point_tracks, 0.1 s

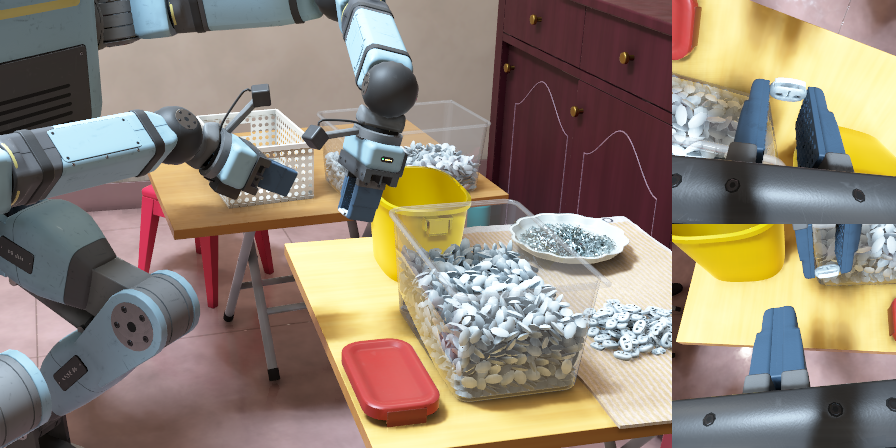R -74 -61 1359, 81 32 49, 38 35 -85, 0. L 30 -22 1371, -25 93 26, -36 -34 87, 23. Camera 671, 1 -93 -38
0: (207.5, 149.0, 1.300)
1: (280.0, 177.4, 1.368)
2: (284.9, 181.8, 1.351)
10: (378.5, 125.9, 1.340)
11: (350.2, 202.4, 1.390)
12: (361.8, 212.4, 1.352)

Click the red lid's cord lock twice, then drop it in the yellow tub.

0: (228.7, 153.5, 1.312)
1: (299.7, 181.4, 1.380)
2: (304.7, 185.9, 1.363)
10: (381.8, 113.9, 1.371)
11: (348.3, 188.6, 1.412)
12: (357.2, 195.9, 1.385)
